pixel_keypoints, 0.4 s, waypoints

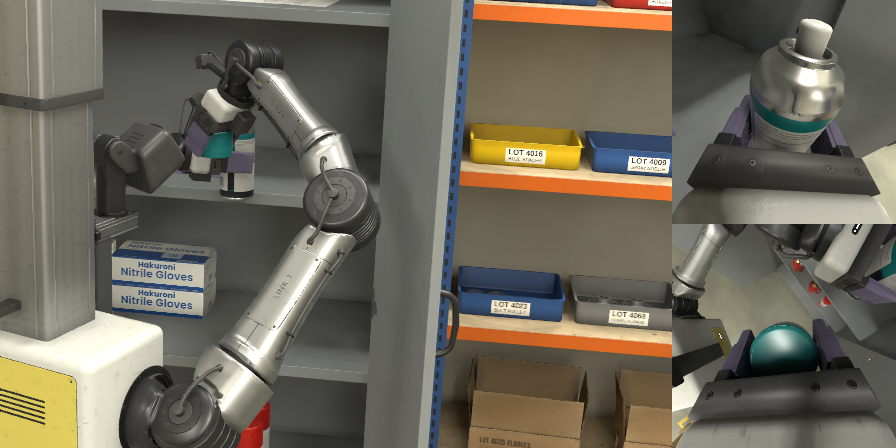R -216 -142 1920, -48 69 54, 58 -21 78, 65. L -178 -124 2109, 93 6 36, 33 28 -90, 66. Base. Camera 917, 5 -96 -28

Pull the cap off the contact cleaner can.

R404296500359380502388370498 L370359522433367540413357530 B500500500
